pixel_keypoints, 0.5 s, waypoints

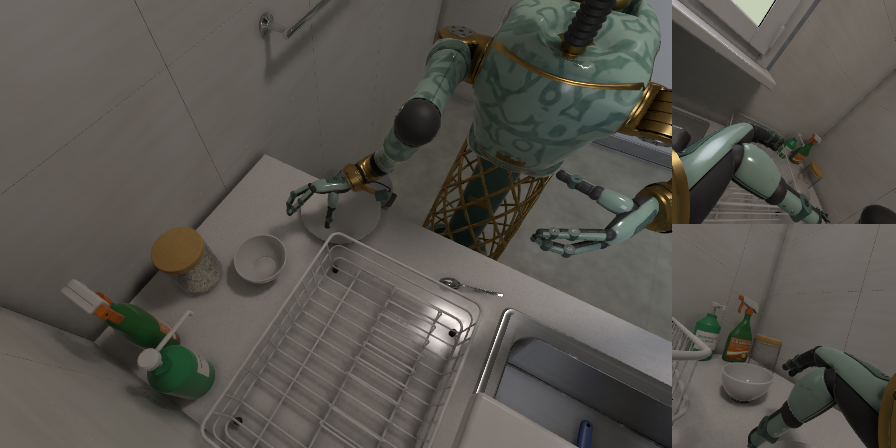R -58 -15 785, -45 84 31, -87 -33 -37, 80, tips 13 -7 104, 18 85 105, 4 86 105. L 289 -25 470, -86 -36 37, 48 -82 32, 81, tips 13 10 103, 18 -89 104, 3 -89 105. Camera 751, -2 -52 -86

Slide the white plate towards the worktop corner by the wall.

R514395569512480528476455588t500501500i500500500m500500500 L823521500726427500704517500
